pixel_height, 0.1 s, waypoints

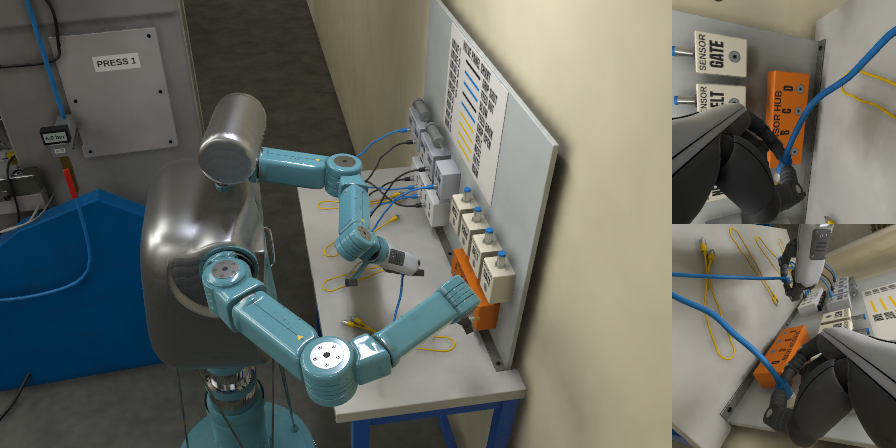R 263 1035 986, 43 90 6, -14 0 99, 3, tips 19 34 107, 20 57 108, 7 45 63. L 146 1077 1202, 13 79 59, -98 0 22, 3, tips 18 -34 106, 19 -58 107, 7 -45 62. Base. Camera 1245, -1 61 79, 100 2 0

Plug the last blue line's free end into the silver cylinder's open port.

R465320214500500500497t502509495i500493496m500500500 L404256217497524501497t500488493i502513492m500500500 B500500500
